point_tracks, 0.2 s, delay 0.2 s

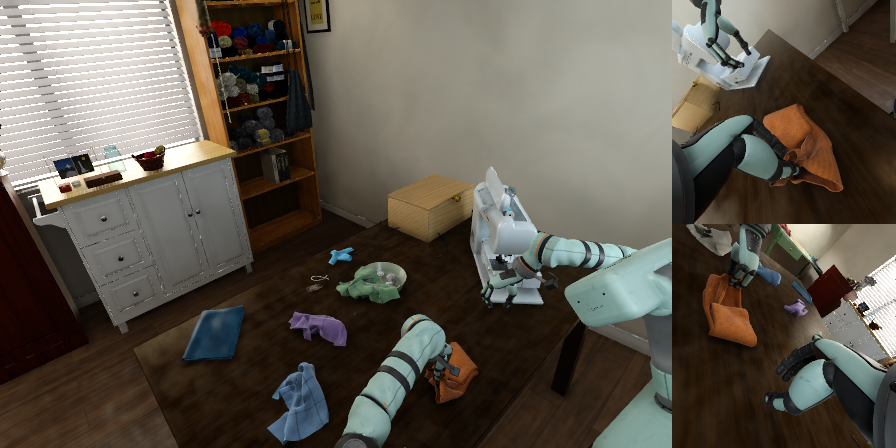R 449 222 1026, 9 88 47, -97 -3 23, 25, tips 13 21 104, 18 59 105, 4 58 105. L 258 371 916, 2 92 40, -62 32 -71, 0, tips 12 -28 105, 14 -41 105, 4 -40 105. Base. Camera 845, -8 -88 -47
0: (502.5, 267.7, 0.969)
1: (505.8, 303.8, 1.020)
2: (488.4, 302.6, 1.031)
3: (0.013, 0.021, 0.104)
4: (0.018, 0.059, 0.105)
5: (0.004, 0.058, 0.105)
10: (443.8, 334.2, 0.868)
11: (437.4, 375.3, 0.909)
12: (440.8, 370.4, 0.923)
13: (0.012, -0.028, 0.105)
14: (0.014, -0.041, 0.105)
15: (0.004, -0.040, 0.105)
base: (0.000, 0.000, 0.000)

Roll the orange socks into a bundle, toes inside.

0: (502.4, 267.7, 0.969)
1: (505.8, 303.8, 1.021)
2: (488.4, 302.6, 1.031)
10: (444.7, 331.4, 0.874)
11: (437.7, 373.3, 0.912)
12: (441.1, 368.6, 0.926)
13: (0.015, -0.046, 0.099)
14: (0.016, -0.030, 0.101)
15: (0.004, -0.036, 0.103)
